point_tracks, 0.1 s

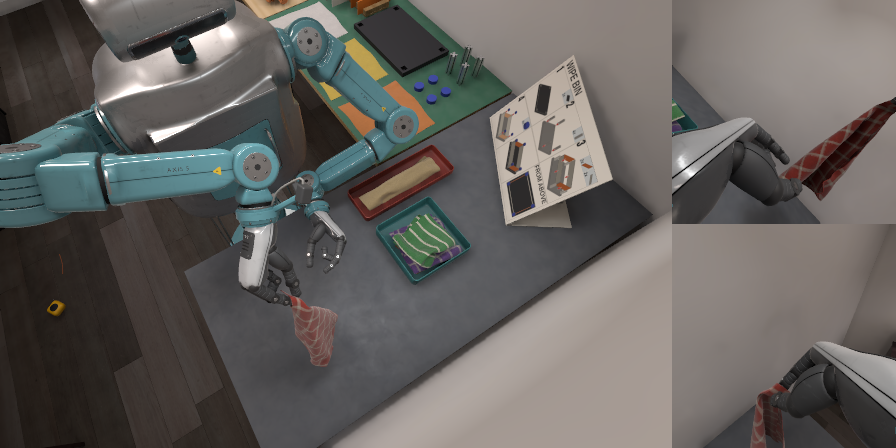R -74 119 608, 52 64 57, -57 75 -34, 0, tips 15 39 124, 16 53 125, 6 45 63. L -40 97 863, -35 87 -34, -94 -30 19, 14, tips 15 -26 124, 15 -67 125, 6 -43 74. Base. Camera 1781, -5 -44 -90
0: (243.1, 251.6, 0.539)
1: (294.2, 289.7, 0.611)
2: (286.9, 299.6, 0.604)
3: (0.015, 0.039, 0.124)
4: (0.016, 0.053, 0.125)
5: (0.006, 0.045, 0.063)
10: (335.7, 220.0, 0.904)
11: (311.6, 261.9, 0.866)
12: (324.8, 266.5, 0.859)
13: (0.015, -0.026, 0.124)
14: (0.015, -0.067, 0.125)
15: (0.006, -0.043, 0.074)
base: (0.000, 0.000, 0.000)

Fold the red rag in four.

0: (242.9, 251.6, 0.539)
1: (294.1, 289.7, 0.611)
2: (286.8, 299.5, 0.604)
3: (0.018, 0.064, 0.113)
4: (0.021, 0.029, 0.113)
10: (335.7, 220.0, 0.904)
11: (311.5, 261.9, 0.866)
12: (324.8, 266.5, 0.859)
15: (0.006, -0.043, 0.075)
